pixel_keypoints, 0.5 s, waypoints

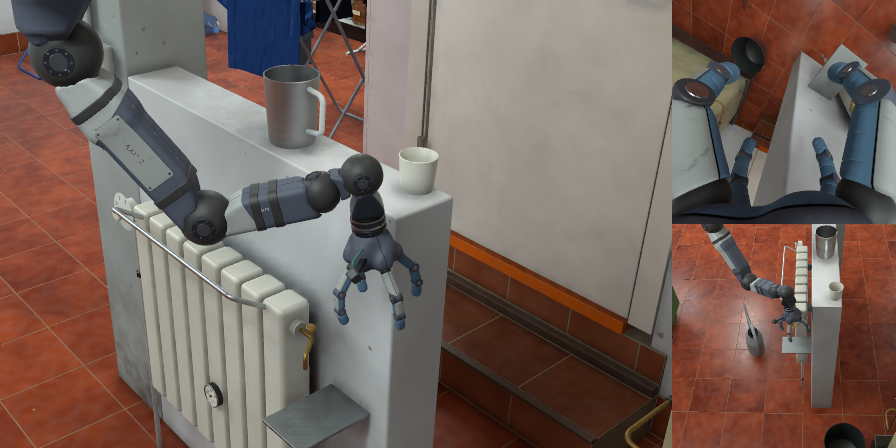R 78 139 1554, 14 87 47, -41 -38 83, 127, tips 0 -72 147, 71 0 147, 0 71 147, -71 0 147. Base. Camera 1886, 1 -88 -47

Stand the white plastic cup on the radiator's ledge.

R518488484545602486535547482t500509501i485500499m500485499r515500499
